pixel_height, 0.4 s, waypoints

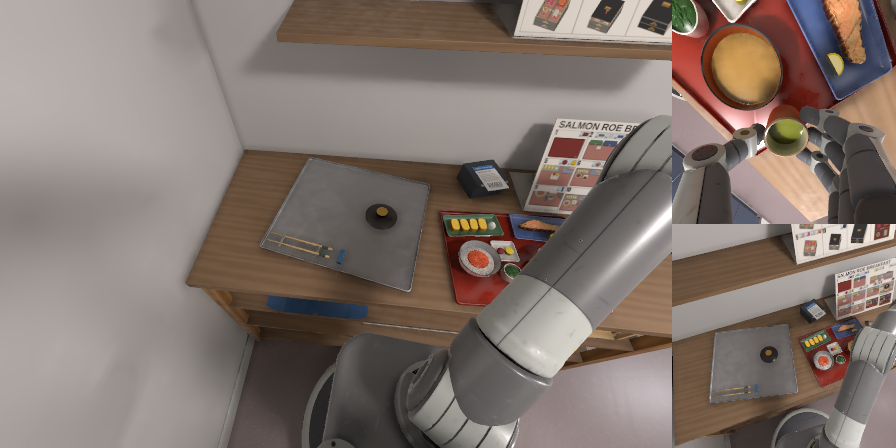R 715 670 350, 0 100 0, 69 0 72, 52, tips 0 -36 176, 30 29 177, 0 39 179, -30 28 177. Base. Camera 766, 0 82 57, 100 0 0

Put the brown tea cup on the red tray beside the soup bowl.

R596262085500500500485t500507499i500500500m500486497r500500500 B500500500
